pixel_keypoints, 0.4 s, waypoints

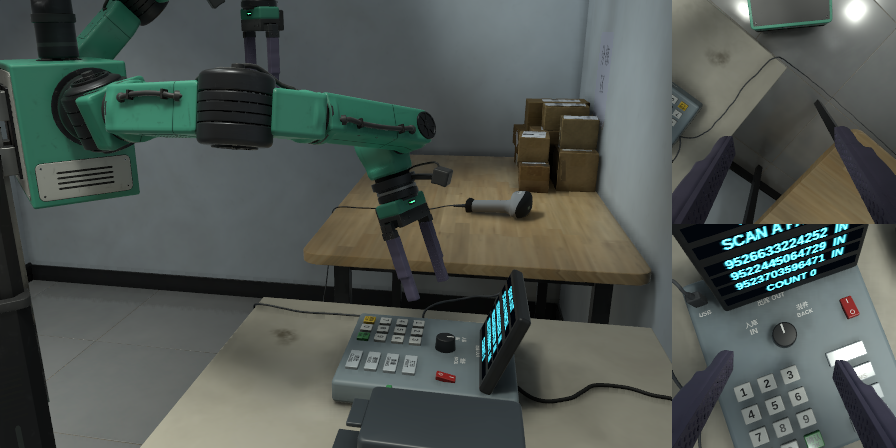R 141 91 944, 32 95 6, -61 25 -75, 80. L -135 -254 1126, 2 95 30, -53 -24 81, 80. Camera 513, -2 -95 -30

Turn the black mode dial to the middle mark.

R559450499599546499566574499 L423192500
